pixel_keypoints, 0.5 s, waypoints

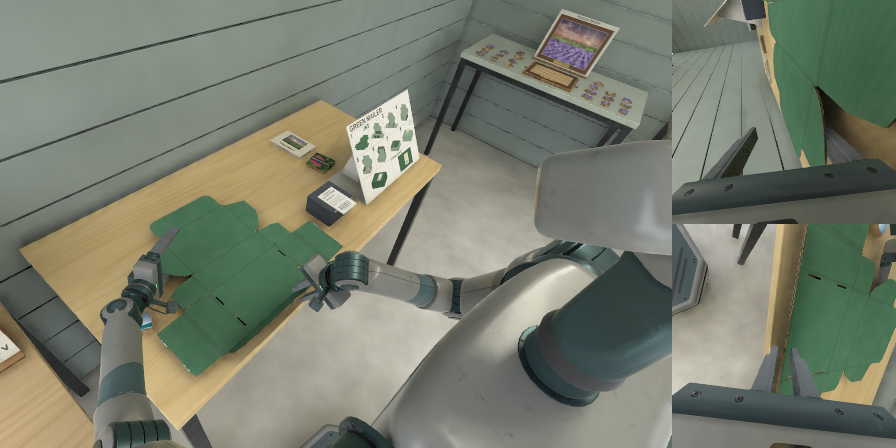R -95 188 983, -49 34 80, -62 -79 -4, 23. L -458 62 1018, 9 -58 81, -23 78 58, 99. Base. Camera 910, 14 -67 -73

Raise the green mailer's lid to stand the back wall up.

R462568541470621518440579547 L319574502340555504339505500 B500500500
